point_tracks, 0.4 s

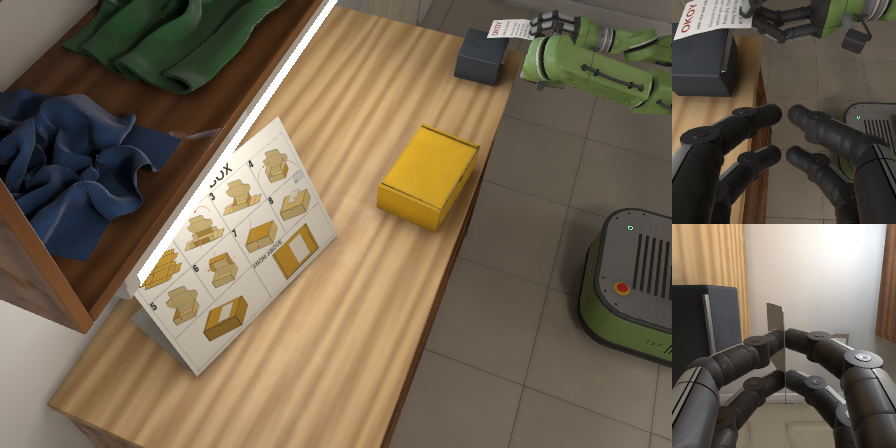R 490 -477 1577, -97 -18 14, 0 -59 -81, 0, tips 18 -5 146, 18 6 146, -18 6 146, -18 -5 146. L 467 -339 1439, 25 -11 96, 93 30 -21, 4, tips 18 10 147, 18 -10 146, -18 -9 147, -18 10 146. Base. Camera 1999, 0 -59 -81
0: (583.5, 36.5, 1.560)
1: (532.5, 32.9, 1.585)
2: (534.5, 26.1, 1.569)
3: (0.018, -0.005, 0.146)
4: (0.018, 0.006, 0.146)
5: (-0.018, 0.006, 0.146)
6: (-0.018, -0.005, 0.146)
10: (545.8, 65.8, 1.324)
11: (547.7, 73.6, 1.437)
12: (537.2, 71.0, 1.442)
13: (0.018, 0.010, 0.147)
14: (0.018, -0.010, 0.146)
15: (-0.018, -0.009, 0.147)
16: (-0.018, 0.010, 0.146)
base: (0.000, 0.000, 0.000)

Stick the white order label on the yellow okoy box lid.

0: (601.5, 34.2, 1.539)
1: (549.6, 30.4, 1.563)
2: (551.8, 23.5, 1.547)
3: (0.018, 0.006, 0.140)
4: (0.018, -0.011, 0.137)
5: (-0.018, -0.012, 0.136)
6: (-0.018, 0.012, 0.136)
10: (546.3, 65.6, 1.323)
11: (548.1, 73.5, 1.436)
12: (537.6, 70.9, 1.441)
14: (0.018, -0.010, 0.147)
15: (-0.018, -0.010, 0.147)
16: (-0.018, 0.010, 0.147)
